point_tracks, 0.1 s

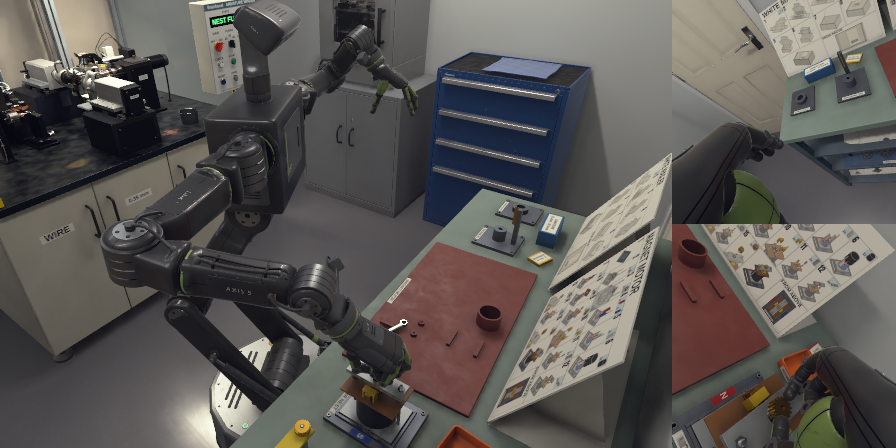R 73 262 813, 1 83 55, 99 7 -11, 8, tips 18 30 106, 18 63 108, 6 45 63, -10 43 56, -22 42 51. L 170 -339 1414, 1 85 53, -99 -7 13, 96, tips 15 12 123, 21 -106 124, 4 -106 125, -13 -107 122, -28 -104 102. Base. Camera 775, -1 -85 -53
0: (380.8, 325.4, 0.746)
1: (369.2, 374.3, 0.814)
2: (385.7, 376.0, 0.811)
3: (0.018, 0.030, 0.106)
4: (0.018, 0.063, 0.108)
5: (0.006, 0.045, 0.063)
6: (-0.010, 0.043, 0.056)
7: (-0.022, 0.042, 0.051)
10: (394.0, 68.9, 1.351)
11: (372.4, 109.0, 1.422)
12: (411.4, 110.5, 1.407)
13: (0.015, 0.012, 0.123)
14: (0.021, -0.106, 0.124)
15: (0.004, -0.106, 0.125)
16: (-0.013, -0.107, 0.122)
17: (-0.028, -0.104, 0.102)
base: (0.000, 0.000, 0.000)

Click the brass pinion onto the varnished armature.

0: (381.1, 326.3, 0.747)
1: (370.9, 375.3, 0.814)
2: (382.5, 376.6, 0.812)
3: (0.020, 0.053, 0.094)
4: (0.023, 0.041, 0.094)
6: (-0.011, 0.042, 0.056)
10: (394.4, 68.9, 1.349)
11: (372.8, 109.1, 1.421)
12: (411.8, 110.6, 1.405)
